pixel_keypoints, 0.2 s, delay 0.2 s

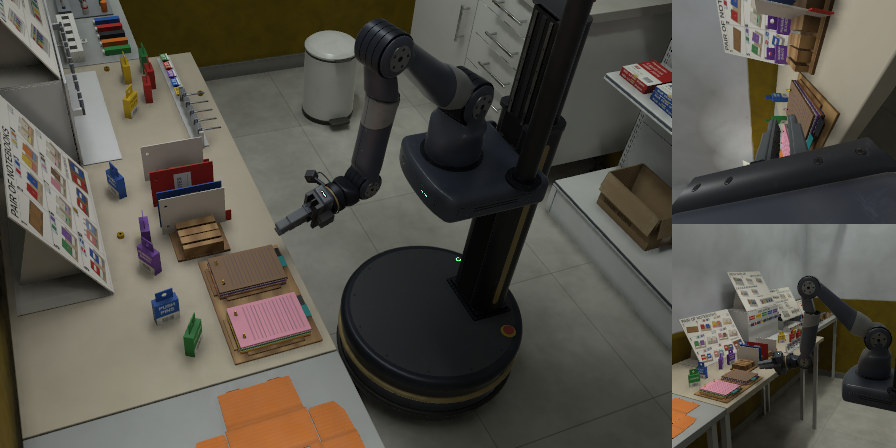R -121 8 1605, -82 48 -32, -12 39 91, 14. Base. Camera 1182, 7 -73 -68

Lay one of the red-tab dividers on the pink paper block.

R479453506435489509434492510 B500500500
